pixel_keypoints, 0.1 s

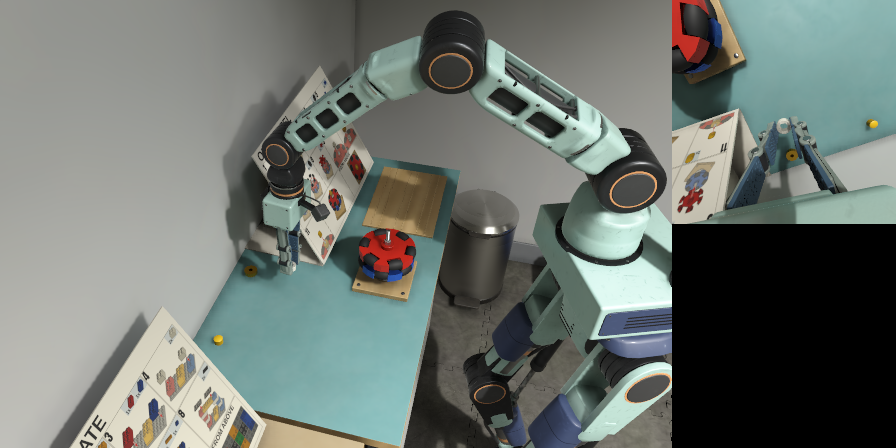R -95 75 1324, -2 77 64, -37 59 -72, 23. Base. Camera 996, 0 -76 -65

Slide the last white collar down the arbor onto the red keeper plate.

R475467492478531487474539500
